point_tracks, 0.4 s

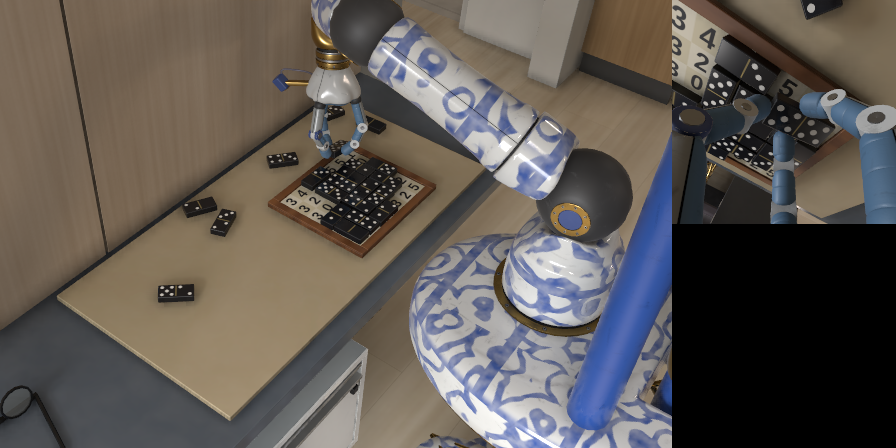R -5 -136 1521, 0 87 48, 58 -39 71, 26, tips 0 -20 146, 20 11 146, -19 11 146. Base. Camera 995, 5 -73 -68
0: (332.5, 80.2, 1.463)
1: (324.5, 149.9, 1.505)
2: (339.9, 141.2, 1.538)
3: (0.000, -0.020, 0.146)
4: (0.020, 0.011, 0.146)
5: (-0.019, 0.011, 0.146)
base: (0.000, 0.000, 0.000)

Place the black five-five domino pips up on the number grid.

0: (331.5, 83.5, 1.466)
1: (326.1, 151.7, 1.512)
2: (336.6, 145.6, 1.535)
3: (0.000, -0.016, 0.144)
4: (0.014, 0.008, 0.144)
5: (-0.013, 0.008, 0.144)
